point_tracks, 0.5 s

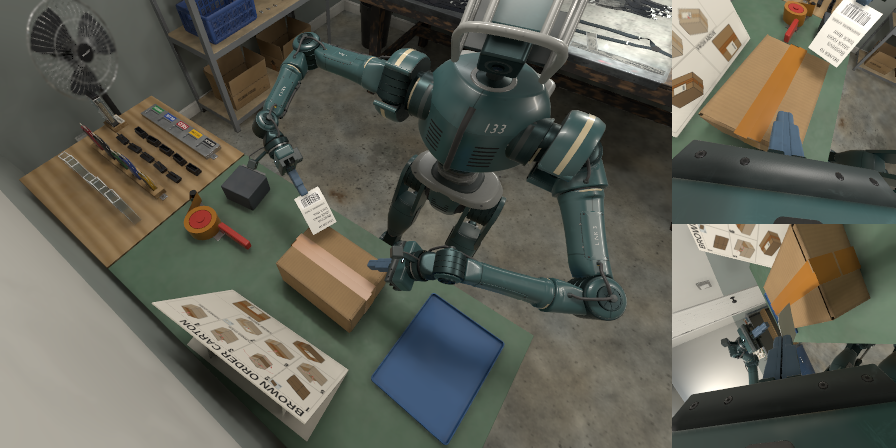R -91 -89 911, 49 87 2, -18 7 98, 0. L 96 105 847, -68 8 73, 40 -79 46, 0. Base. Camera 1830, -3 -52 -85
0: (280.2, 152.2, 0.908)
1: (302.0, 189.9, 0.902)
2: (301.4, 191.1, 0.921)
10: (412.5, 264.6, 0.760)
11: (374.0, 260.7, 0.852)
12: (371.2, 267.4, 0.843)
base: (0.000, 0.000, 0.000)

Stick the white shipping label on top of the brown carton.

0: (291.3, 196.5, 0.885)
1: (325.4, 225.6, 0.872)
2: (323.8, 227.8, 0.891)
10: (412.5, 264.9, 0.760)
11: (374.0, 260.9, 0.852)
12: (371.2, 267.5, 0.843)
